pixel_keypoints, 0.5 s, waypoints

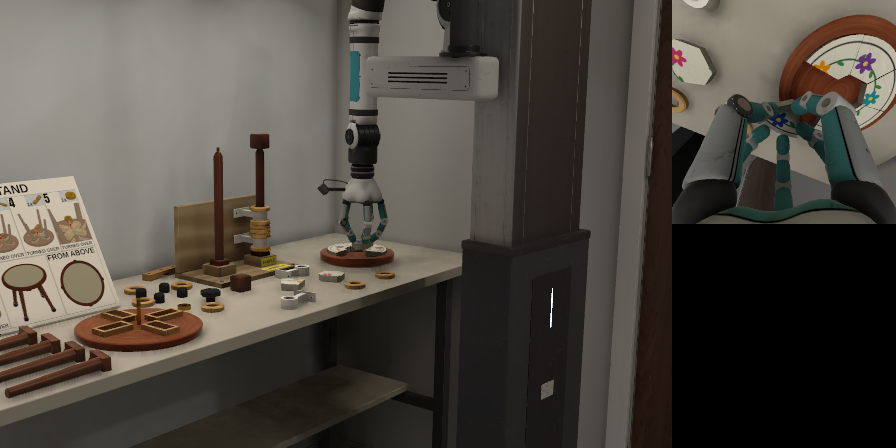R 64 31 2275, -1 98 17, 86 -8 50, 34, tips 0 -24 146, 27 -10 146, 14 18 146, -17 21 146, -27 -6 146. Camera 1260, 1 -98 -17

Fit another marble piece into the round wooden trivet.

R533451518524521522539521514t500508496i489505495m492490494r508490494l514502494
